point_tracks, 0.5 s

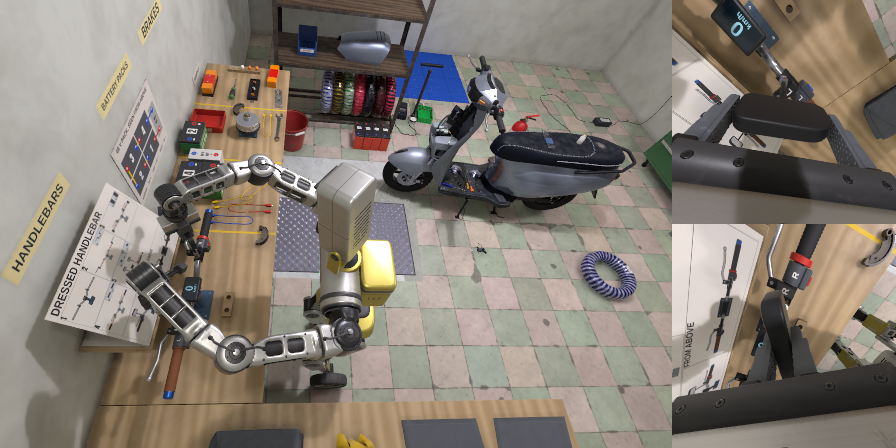R -498 37 1125, -12 54 83, 79 -46 41, 17. L -492 242 991, -12 55 83, 60 70 -38, 99. Base. Camera 1353, 12 -54 -83
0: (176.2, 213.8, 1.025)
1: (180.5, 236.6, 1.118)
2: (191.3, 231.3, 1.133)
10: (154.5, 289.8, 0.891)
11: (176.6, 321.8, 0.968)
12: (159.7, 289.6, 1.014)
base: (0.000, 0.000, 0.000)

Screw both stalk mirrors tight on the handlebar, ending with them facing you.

0: (175.9, 213.5, 1.026)
1: (173.8, 233.5, 1.121)
2: (198.0, 234.4, 1.130)
10: (155.0, 289.5, 0.892)
11: (162.6, 327.3, 0.956)
12: (173.5, 284.5, 1.027)
